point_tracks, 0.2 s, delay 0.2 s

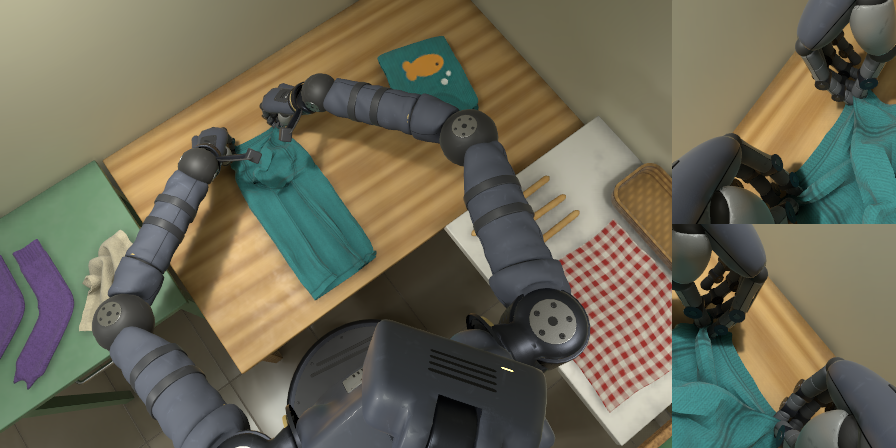R -126 -224 1262, 1 34 94, -86 -48 18, 0, tips 15 52 119, 18 62 126, 3 57 124, -13 54 122, -28 56 109. L -242 -147 1242, 7 30 95, 14 94 -31, 0, tips 18 -49 120, 28 -58 126, 5 -55 125, -12 -51 122, -28 -53 109. Base. Camera 1990, 0 -26 -96
0: (273.9, 95.9, 1.149)
1: (283.4, 127.3, 1.260)
2: (276.1, 123.4, 1.264)
3: (0.015, 0.052, 0.119)
4: (0.018, 0.062, 0.126)
5: (0.003, 0.057, 0.124)
6: (-0.013, 0.054, 0.122)
7: (-0.028, 0.056, 0.109)
10: (212.7, 133.5, 1.128)
11: (228.0, 161.8, 1.239)
12: (227.3, 153.8, 1.245)
13: (0.018, -0.049, 0.120)
14: (0.028, -0.058, 0.126)
15: (0.005, -0.055, 0.125)
16: (-0.012, -0.051, 0.122)
17: (-0.028, -0.053, 0.109)
base: (0.000, 0.000, 0.000)

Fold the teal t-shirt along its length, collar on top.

0: (281.5, 100.9, 1.113)
1: (290.7, 132.8, 1.224)
2: (283.1, 128.8, 1.228)
3: (0.020, 0.071, 0.107)
4: (0.020, 0.041, 0.117)
5: (0.004, 0.049, 0.120)
6: (-0.013, 0.055, 0.122)
10: (217.8, 139.6, 1.092)
11: (233.0, 168.2, 1.203)
12: (232.3, 159.9, 1.209)
13: (0.020, -0.072, 0.107)
14: (0.020, -0.038, 0.116)
15: (0.005, -0.047, 0.120)
